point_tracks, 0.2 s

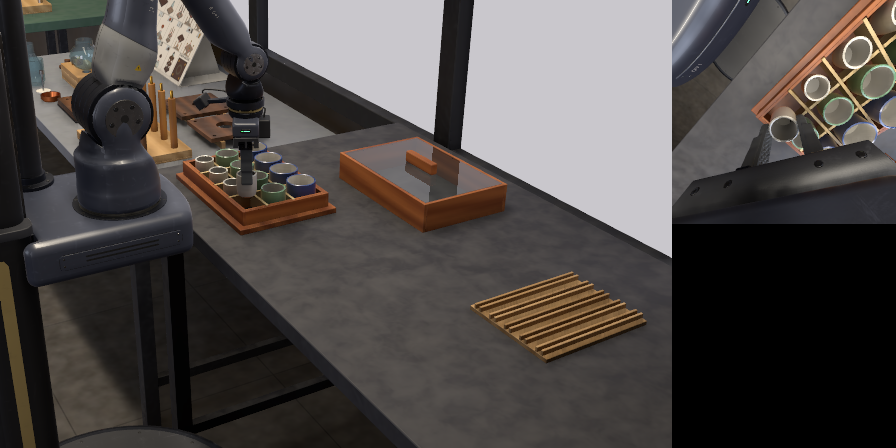R -169 -95 1752, -2 90 44, -8 -44 89, 37. Base. Camera 790, 3 -90 -44
0: (244.8, 113.2, 1.699)
1: (246.0, 179.0, 1.726)
2: (246.2, 167.3, 1.777)
base: (0.000, 0.000, 0.000)

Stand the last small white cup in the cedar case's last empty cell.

0: (245.5, 118.0, 1.703)
1: (246.6, 182.5, 1.735)
2: (246.8, 172.7, 1.777)
